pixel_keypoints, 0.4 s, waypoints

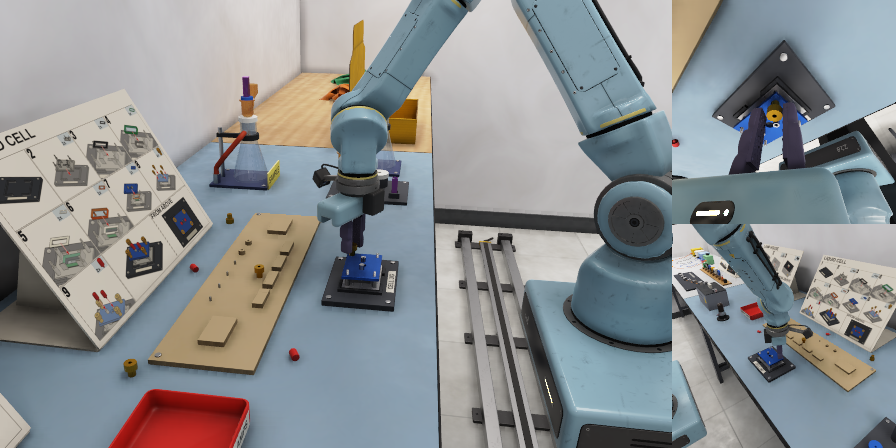R 33 27 936, -1 91 40, 62 -31 72, 20. Base. Camera 459, 1 -92 -40

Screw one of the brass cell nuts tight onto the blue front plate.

R519420499514529503523519496 B500500500
